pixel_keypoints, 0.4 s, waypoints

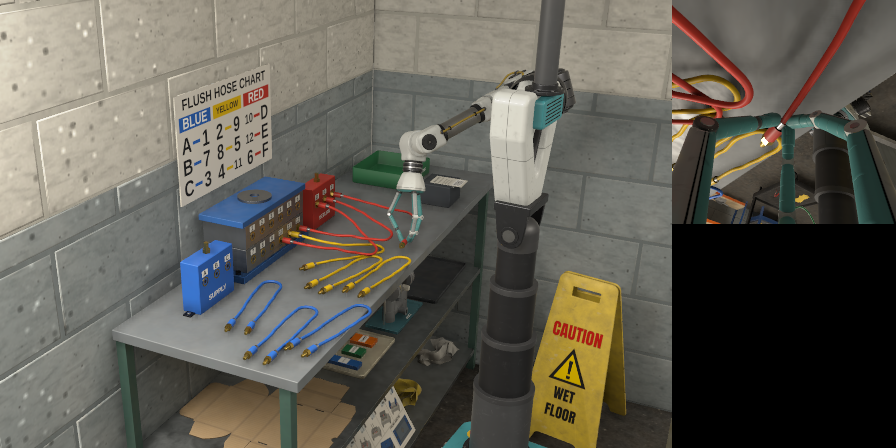R 211 48 2499, -9 100 1, 96 9 -27, 4, tips 0 -10 198, 5 6 196, -1 7 195. Base. Camera 1027, 1 -93 -38

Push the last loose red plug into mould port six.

R561427483548484494560489484t500526489i473482486m521482488 B500500500
